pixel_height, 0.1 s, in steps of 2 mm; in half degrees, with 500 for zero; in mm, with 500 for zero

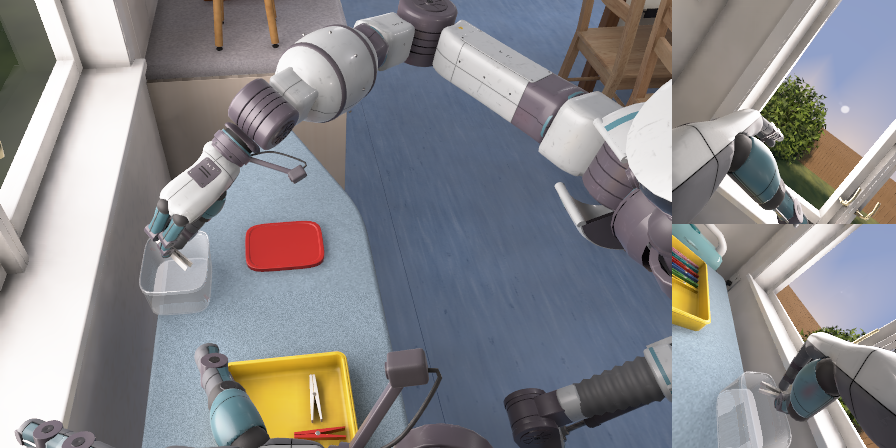R -254 677 628, -46 88 -6, -52 -32 -79, 0, tips 21 43 153, 24 71 155, 9 55 88. L -159 427 227, -68 26 69, 73 22 64, 119, tips 21 14 152, 30 -130 154, 6 -130 154. Camera 1671, 1 71 71, 100 -1 0

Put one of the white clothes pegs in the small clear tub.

R171245494499500497500t500503499i500498500m500500500 L131399622t500500500
